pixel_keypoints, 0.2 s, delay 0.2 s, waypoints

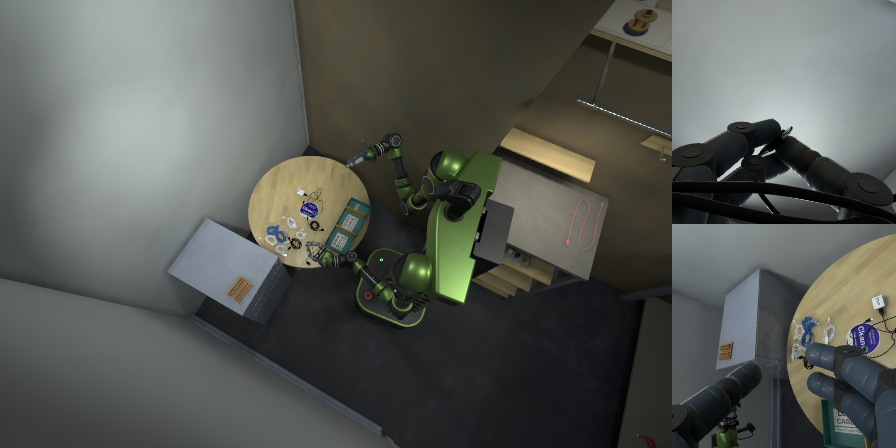R 71 -301 1660, -82 35 44, 29 -41 86, 30, tips 0 -24 145, 12 23 146, -12 23 146. L -142 112 1693, -81 -59 -4, -58 81 -10, 0, tips 0 3 145, 12 -11 148, -12 -1 146. Base. Camera 1984, 1 -36 -93

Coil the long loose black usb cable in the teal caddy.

R533399518512416518514413517t500500500i500500500m500500500 L490554517t500495498i500509496m500504498 B500500500
